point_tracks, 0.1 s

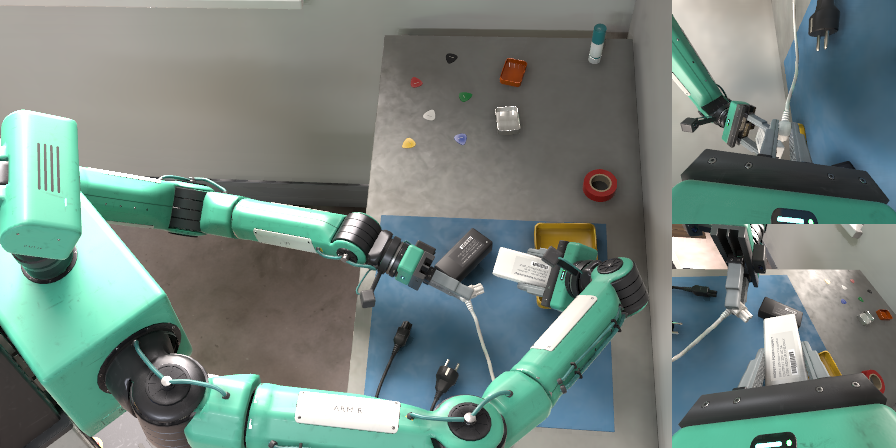R 332 79 1712, -48 -9 87, 30 -95 7, 50. L 221 120 1731, 89 45 -10, -1 23 97, 16. Camera 1627, -9 -53 -85
0: (578.7, 278.9, 1.607)
1: (524.4, 289.1, 1.710)
2: (536.0, 249.9, 1.715)
10: (401.1, 260.8, 1.743)
11: (462.0, 294.3, 1.748)
12: (464.7, 290.9, 1.713)

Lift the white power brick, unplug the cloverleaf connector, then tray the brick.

0: (580.2, 280.5, 1.611)
1: (527.1, 281.7, 1.716)
2: (542.1, 250.3, 1.720)
10: (406.7, 260.2, 1.740)
11: (468.0, 292.4, 1.744)
12: (470.7, 289.3, 1.725)
